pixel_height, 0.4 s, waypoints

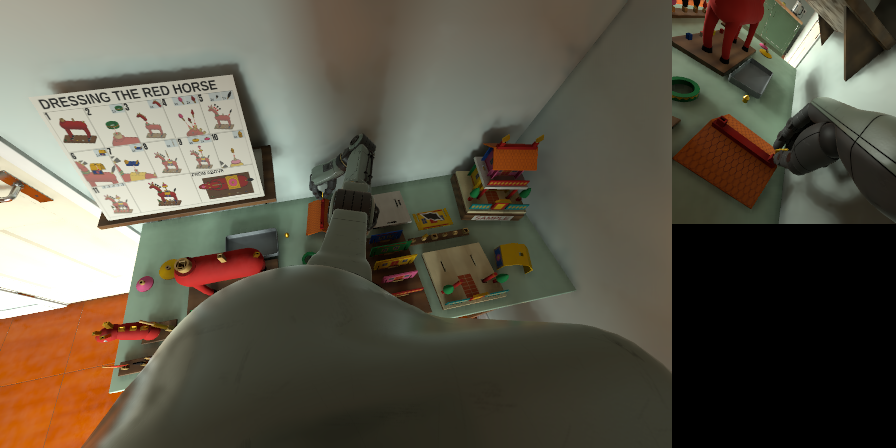R -53 819 600, -8 100 0, -100 -8 -5, 0, tips 19 47 149, 30 66 150, 8 64 150, -13 52 67. Base. Head -19 60. Camera 910, 0 87 49, 100 0 0

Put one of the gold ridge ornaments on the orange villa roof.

R322194084500500500501t501509497i499496498m500494497r500499501 B500500500
